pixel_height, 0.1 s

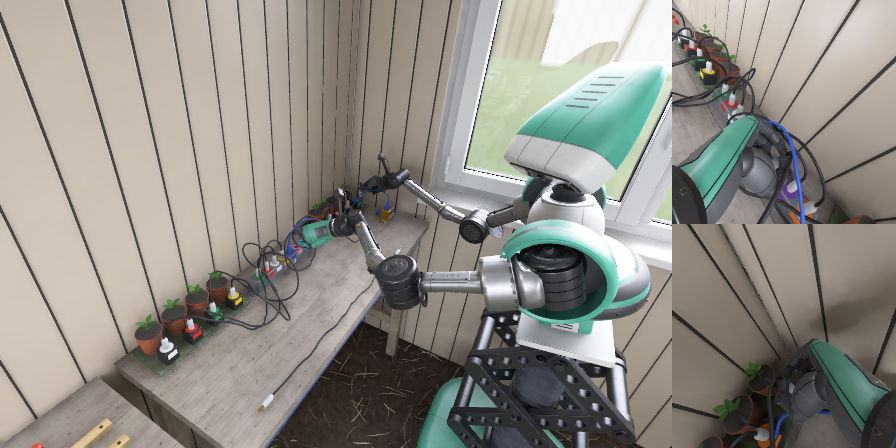R 121 635 1395, -81 57 14, 25 12 96, 0, tips 18 41 107, 19 53 108, 7 45 63, -10 44 55, -22 42 50. L -90 635 1049, -41 49 77, 85 -10 52, 0, tips 17 -40 108, 19 -52 109, 6 -45 62, -10 -44 56, -22 -42 51. Base. Camera 734, 2 50 87, 100 -3 0

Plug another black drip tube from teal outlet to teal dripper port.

R355189097500501502500t502515490i503486491m500500500r500500500l500501499 L300227098510499496500t503478484i504520483m500500499r500500500l501500500 B500500500
